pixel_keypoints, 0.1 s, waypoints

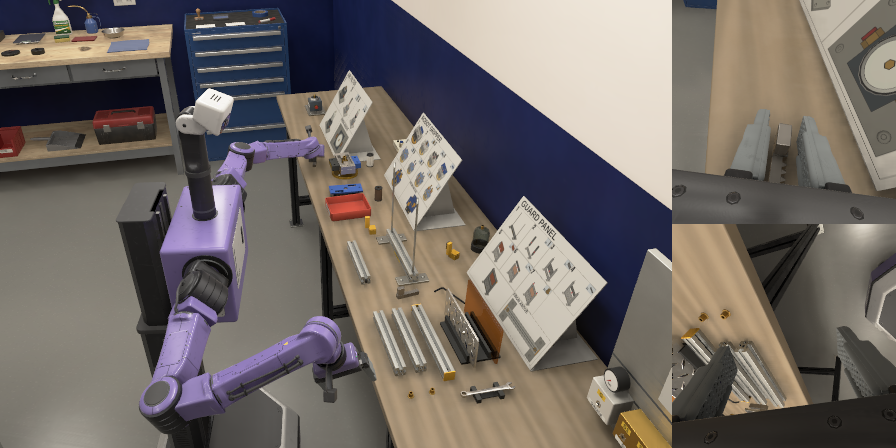R 33 357 1328, 33 59 74, -93 33 15, 94. L -90 -303 2501, 6 -1 100, 100 2 -5, 28. Base. Camera 1138, -2 -84 -54

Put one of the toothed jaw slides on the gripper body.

R496698500537720500490741500 L475389500481394500476394500 B500500500
